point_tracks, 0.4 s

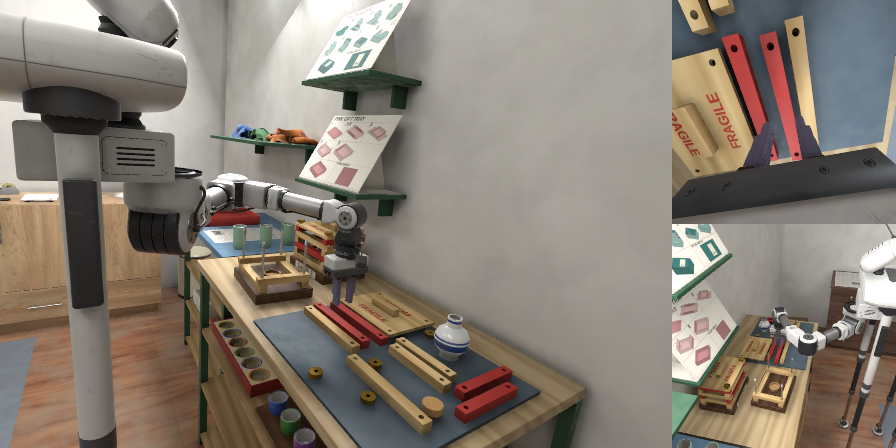R 18 198 986, -9 97 22, -83 5 -56, 31. Base. Camera 490, 9 -97 -21
0: (346.1, 254.7, 0.960)
1: (349.4, 296.5, 1.001)
2: (333.7, 299.6, 0.972)
base: (0.000, 0.000, 0.000)

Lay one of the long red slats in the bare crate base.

0: (345.4, 258.9, 0.962)
1: (348.9, 300.6, 1.002)
2: (333.2, 303.9, 0.974)
